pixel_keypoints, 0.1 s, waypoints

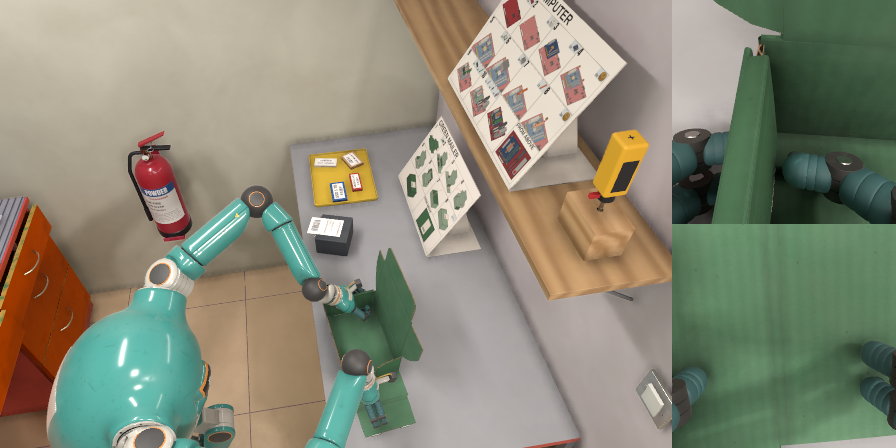R 103 488 1434, 23 65 73, 25 68 -69, 91, tips 0 -55 145, 12 53 147, -12 54 146. L 101 259 1655, 69 31 65, 29 71 -65, 13, tips 0 8 130, 12 -22 131, -12 -22 131. Base. Camera 1404, -5 -68 -73

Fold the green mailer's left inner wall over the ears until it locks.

R529742506532745503542793511t500506501i500501500m500487502 L505609510533627509530618505t500497497i500505498m500505497 B500500500
